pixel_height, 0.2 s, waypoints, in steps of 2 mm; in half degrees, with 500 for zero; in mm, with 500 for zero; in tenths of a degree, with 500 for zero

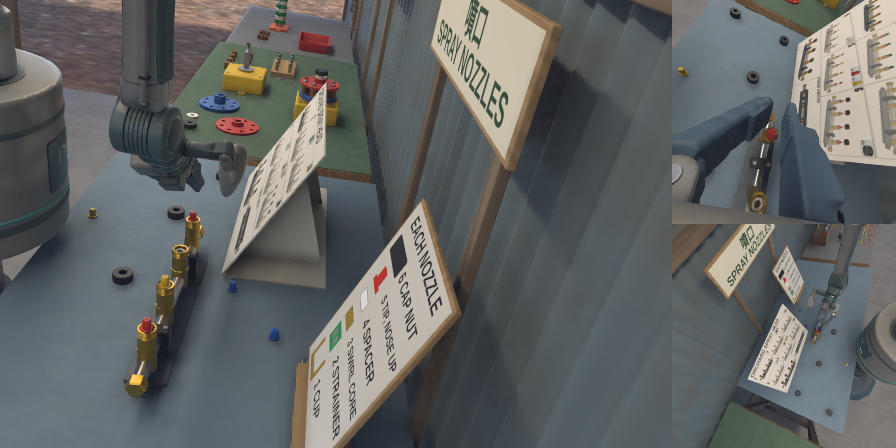R -172 472 929, 12 65 75, 99 -12 -5, 16. Base. Camera 1460, 8 48 87, 99 -16 0

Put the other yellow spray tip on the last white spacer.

R191180495500501499500 B419517499
